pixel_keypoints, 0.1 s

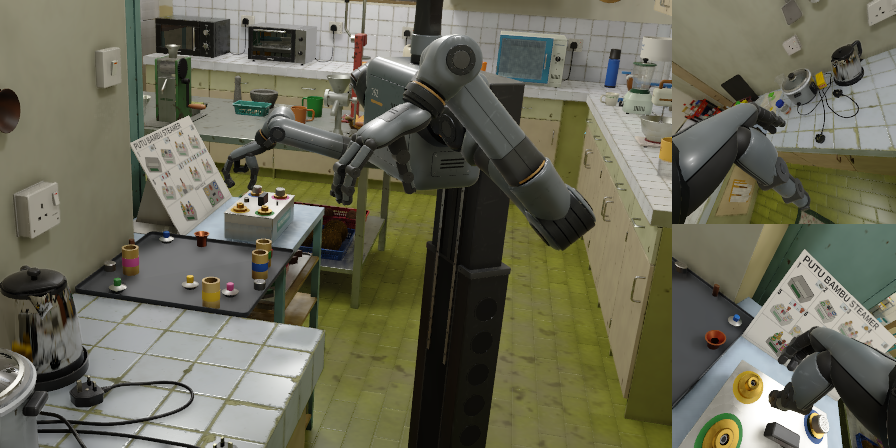R -274 -116 2216, -9 94 33, -97 -16 19, 42, tips 16 18 123, 26 76 125, 6 76 124, -13 40 66. L 59 -54 1167, -5 94 33, 92 -8 38, 96, tips 17 13 122, 29 -106 123, 6 -107 125, -18 -107 121. Base. Camera 791, 5 -94 -33

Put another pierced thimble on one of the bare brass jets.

R405383483415447485391443481t500500500i500500500m500500500r500500500 L543329500
